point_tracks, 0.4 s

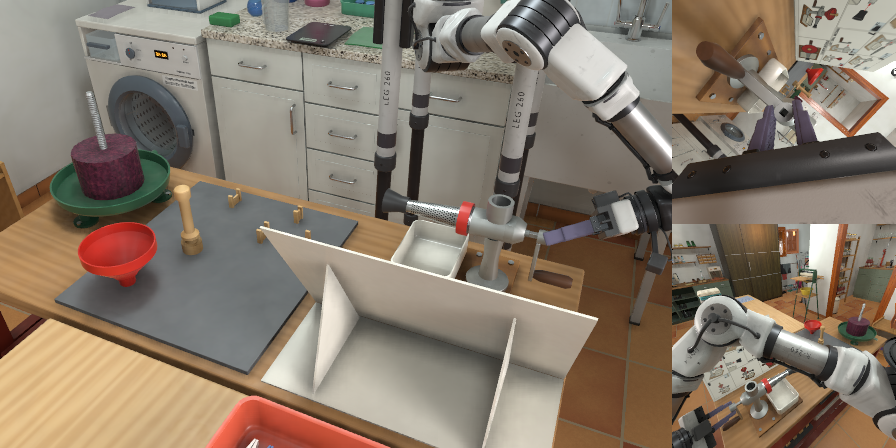R 354 23 965, -91 29 30, -33 -7 -94, 23. Base. Camera 1558, -1 -81 -58
0: (628.2, 215.4, 0.929)
1: (550.5, 237.4, 0.985)
2: (550.9, 236.1, 0.944)
base: (0.000, 0.000, 0.000)

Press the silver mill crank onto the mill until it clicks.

0: (621.4, 214.1, 0.933)
1: (544.4, 235.7, 0.978)
2: (544.5, 235.1, 0.959)
